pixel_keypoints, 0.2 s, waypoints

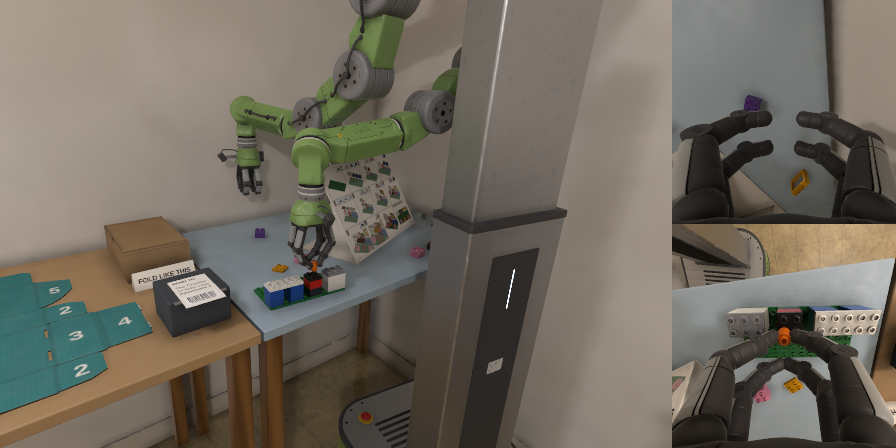R -58 83 920, -3 94 33, -84 15 -51, 9, tips 18 -12 146, 18 13 146, -18 5 145, -18 -5 145. L -276 -95 1267, -3 94 33, -42 -31 85, 23, tips 19 19 130, 18 -20 130, -18 -19 131, -18 19 131. Base. Camera 467, 3 -94 -34

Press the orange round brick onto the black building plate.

R475480501477553499470555504t500518490i500474487m500474484r500525484 L411398500412452497415455503t500500500i500500500m500500500r500500499
